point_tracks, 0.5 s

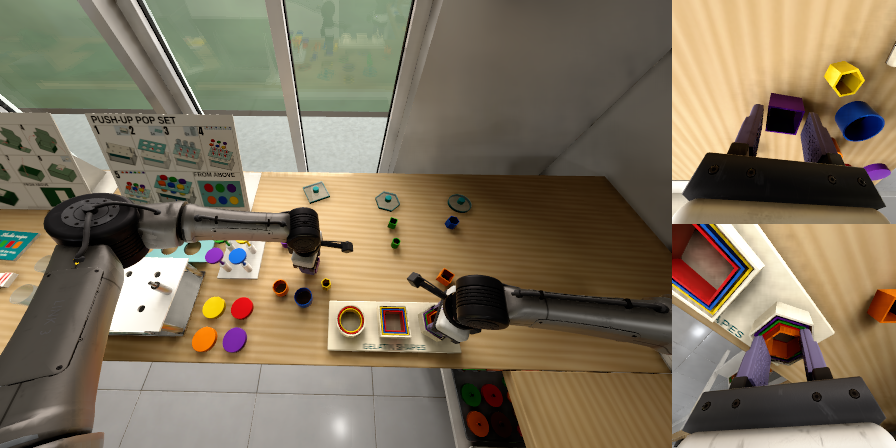R 246 227 529, 0 54 84, 52 -72 46, 39. L -72 105 634, 0 54 84, -22 82 -53, 48. Base. Camera 628, 0 -54 -84
0: (463.9, 308.0, 0.428)
1: (435.4, 331.1, 0.515)
2: (443.0, 308.1, 0.542)
10: (304.9, 239.8, 0.533)
11: (306.3, 271.3, 0.616)
12: (313.0, 249.4, 0.652)
base: (0.000, 0.000, 0.000)

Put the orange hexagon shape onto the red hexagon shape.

0: (463.3, 308.3, 0.430)
1: (434.7, 332.0, 0.517)
2: (442.8, 307.6, 0.546)
10: (304.9, 240.0, 0.534)
11: (306.5, 270.7, 0.618)
12: (312.8, 250.1, 0.652)
